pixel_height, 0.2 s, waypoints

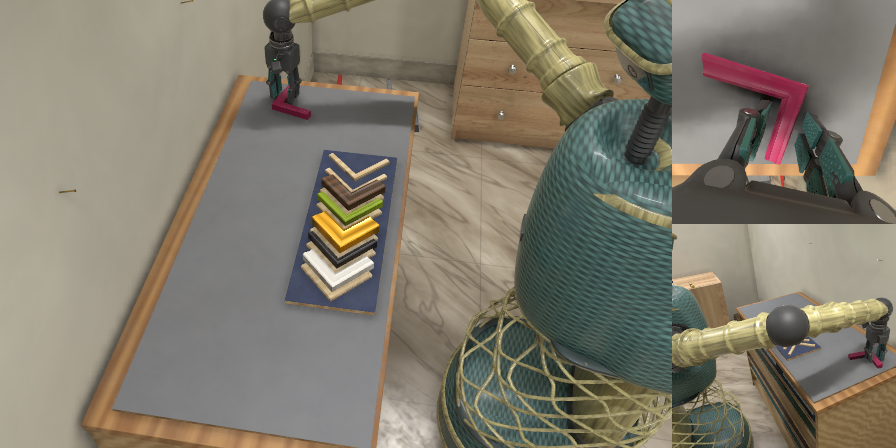R -141 1064 1464, -1 100 0, -91 -1 43, 43. Base. Camera 1102, 0 74 67, 100 0 0

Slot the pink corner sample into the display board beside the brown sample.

R284090038500499500460 B500500500
